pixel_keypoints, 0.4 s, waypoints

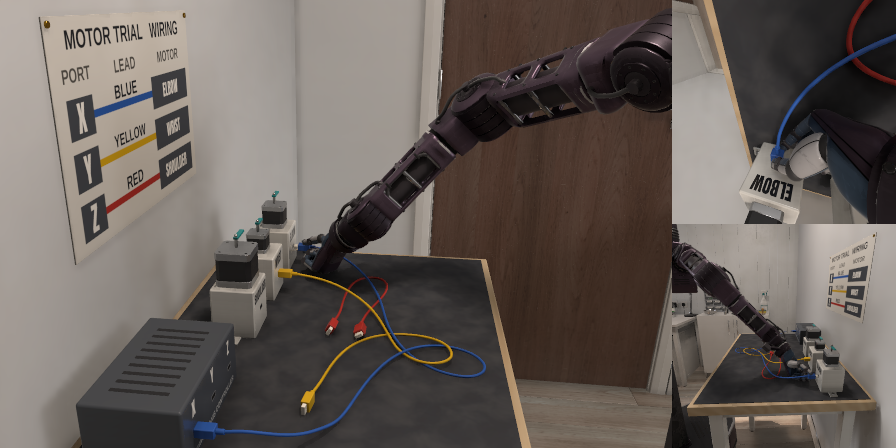R -56 47 1229, -70 -20 69, -1 96 26, 0, tips 12 30 104, 13 48 105, 6 37 53, -8 35 49, -17 32 45. Base. Camera 497, 1 -94 -34

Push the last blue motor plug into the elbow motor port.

R510556501467524500467543501t504527487i506474486m500500500r500500500l500500500 B500500500
